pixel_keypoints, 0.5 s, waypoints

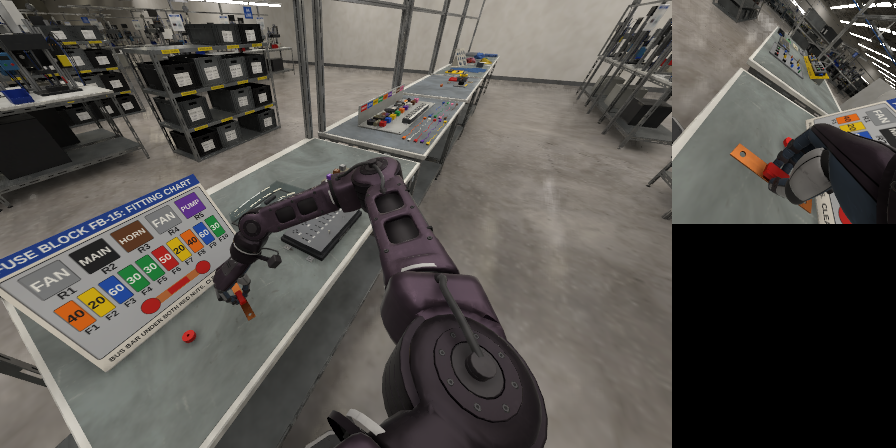R -234 176 543, 1 75 66, -80 40 -45, 9, tips 12 27 104, 19 48 106, 5 49 105, -9 36 47, -18 35 42. Base. Head -49 41. Camera 588, 0 -75 -66

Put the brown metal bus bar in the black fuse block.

R384562497406604494397611501t503518494i498488495m500494497r500500500l500500500 B498495491 E500500
